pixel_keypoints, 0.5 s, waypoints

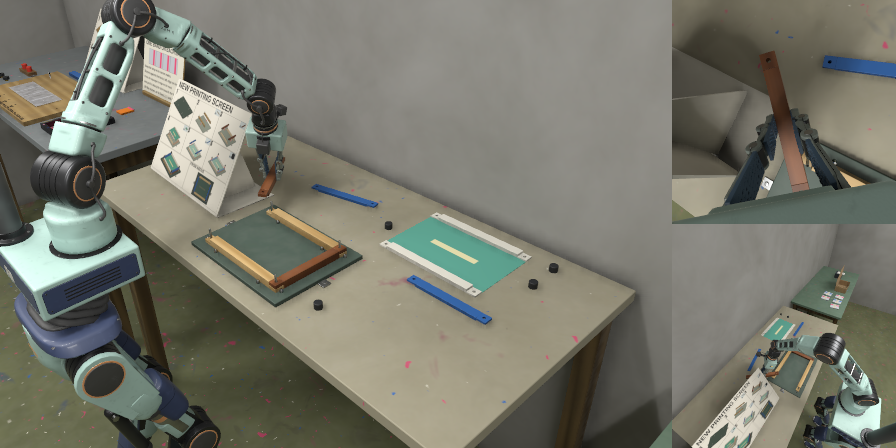R -177 -145 1740, 1 58 82, 99 13 -10, 23. Base. Camera 879, -4 -85 -52

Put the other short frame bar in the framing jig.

R388409440404456439409459434 B500500500
